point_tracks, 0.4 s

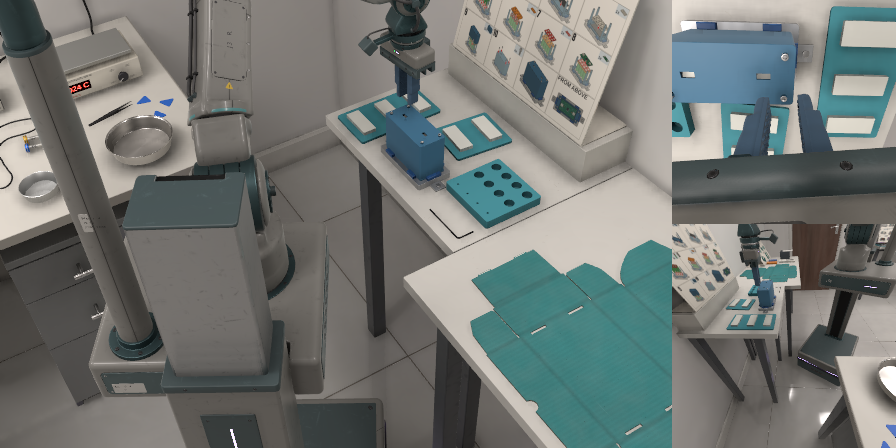R 141 -258 1617, 6 70 71, -58 -55 60, 23. Base. Camera 1899, -6 -71 -70
0: (406.1, 40.4, 1.532)
1: (413.2, 97.6, 1.604)
2: (399.4, 87.7, 1.630)
base: (0.000, 0.000, 0.000)

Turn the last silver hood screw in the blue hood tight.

0: (391.5, 18.2, 1.483)
1: (404.8, 78.8, 1.553)
2: (379.8, 68.2, 1.583)
